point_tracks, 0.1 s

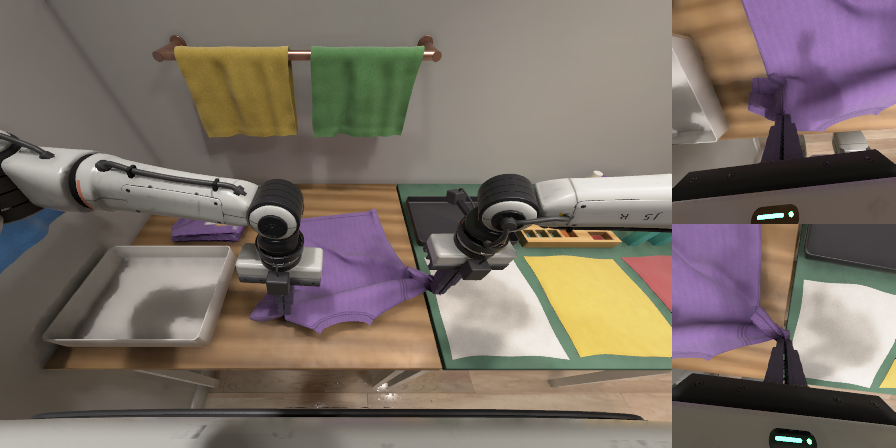R 227 139 499, 0 64 77, 100 0 0, 3. L -104 170 465, -11 73 67, 99 8 8, 3. Base. Head 0 50. Camera 1337, 0 -64 -77
0: (460.8, 257.3, 0.407)
1: (432.6, 286.0, 0.499)
2: (443.1, 286.0, 0.499)
10: (281.7, 271.4, 0.384)
11: (289.9, 305.9, 0.466)
12: (278.8, 305.4, 0.464)
base: (0.000, 0.000, 0.000)
head: (0.001, 0.872)

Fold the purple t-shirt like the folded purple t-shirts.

0: (465.4, 262.5, 0.409)
1: (437.0, 290.2, 0.501)
2: (446.7, 290.1, 0.501)
10: (287.5, 279.1, 0.391)
11: (295.6, 312.2, 0.472)
12: (285.4, 311.9, 0.471)
